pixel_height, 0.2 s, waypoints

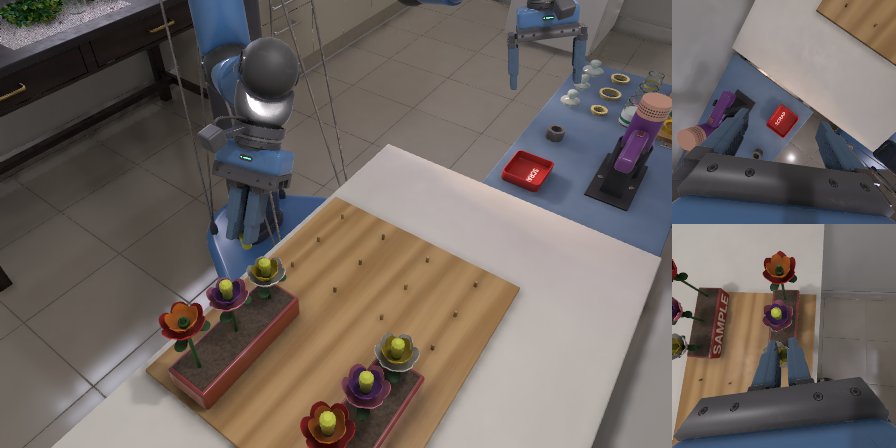R -129 510 492, -20 85 -48, -92 0 38, 15. L 374 458 825, 18 95 -25, -96 23 19, 94. Base. Camera 711, 0 71 71, 100 0 0

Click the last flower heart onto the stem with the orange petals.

R198264224500517500485 L544077254 B500499500
